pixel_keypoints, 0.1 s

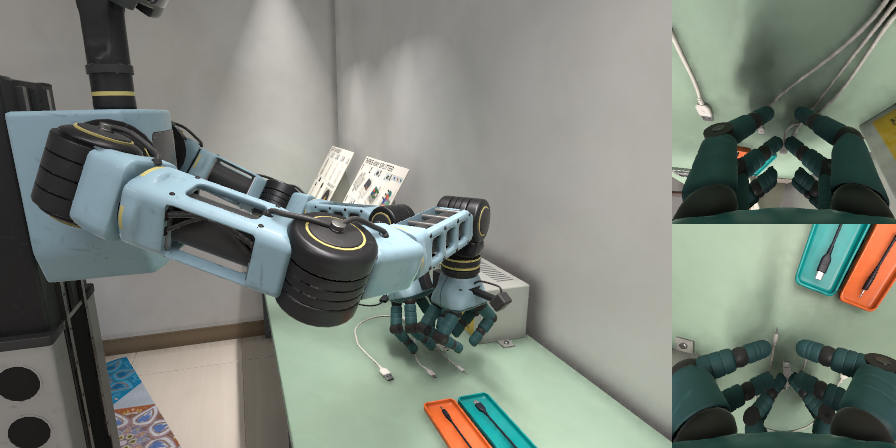R 199 205 725, 3 97 25, -84 16 -51, 20, tips 19 -18 109, 19 18 109, -19 18 109, -19 -18 109. L 161 209 780, 26 96 -11, 82 -16 55, 20, tips 19 18 131, 19 -18 131, -19 -9 129, -19 8 129. Base. Camera 430, -3 -97 -25

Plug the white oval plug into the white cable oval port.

R636596485640695482623703491t500500500i500500500m500500500r500499500 L564571508591662512579671512t500500500i500500500m500514493r500487493 B500500500
